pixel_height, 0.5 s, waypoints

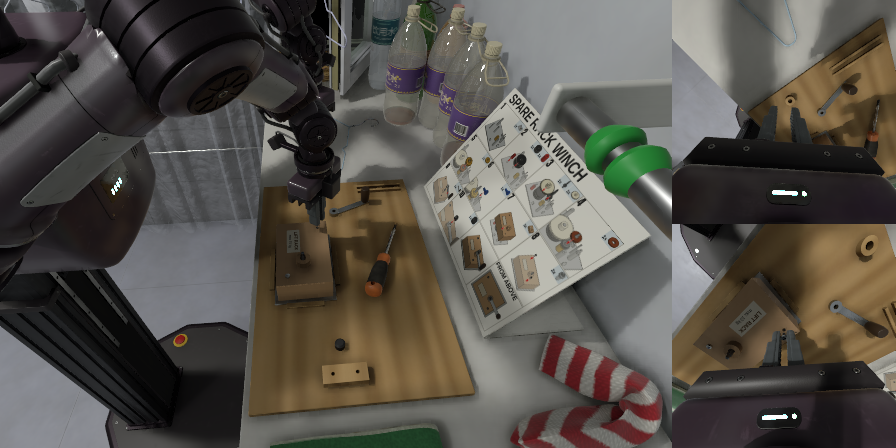R -37 526 527, 0 100 0, 51 0 86, 8. L -59 471 729, 0 100 0, 82 0 -58, 19. Base. Camera 626, 0 72 69, 100 0 0

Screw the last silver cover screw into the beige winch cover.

R316218092500500500492 L309136155 B500500500
